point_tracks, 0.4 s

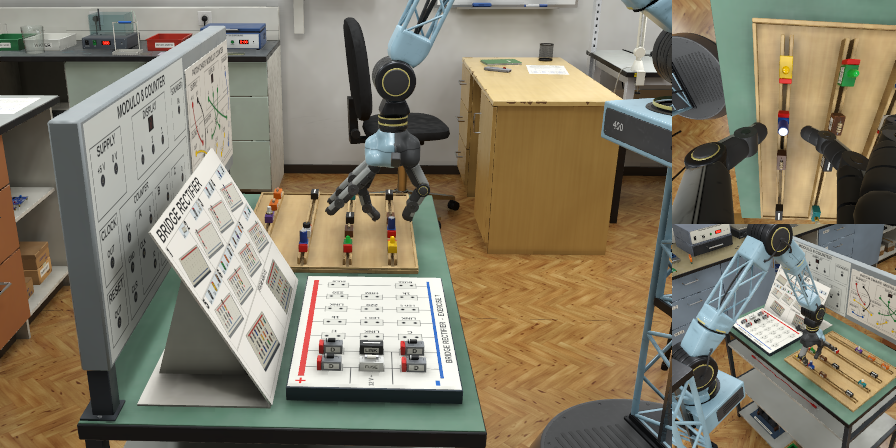R 116 -28 1633, 1 94 35, -100 -1 5, 45, tips 0 -35 176, 30 125 157, 0 33 178, -30 125 157. Camera 630, -1 -94 -35
0: (391.3, 154.4, 1.591)
1: (405.9, 209.9, 1.631)
2: (374.9, 209.6, 1.635)
3: (0.000, -0.035, 0.176)
4: (0.030, 0.125, 0.157)
5: (0.000, 0.033, 0.178)
6: (-0.030, 0.125, 0.157)

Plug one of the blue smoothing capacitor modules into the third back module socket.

0: (391.6, 164.4, 1.600)
1: (402.4, 219.2, 1.641)
2: (378.9, 219.0, 1.644)
3: (0.000, -0.026, 0.176)
4: (0.030, 0.124, 0.157)
5: (0.000, 0.024, 0.178)
6: (-0.030, 0.124, 0.157)
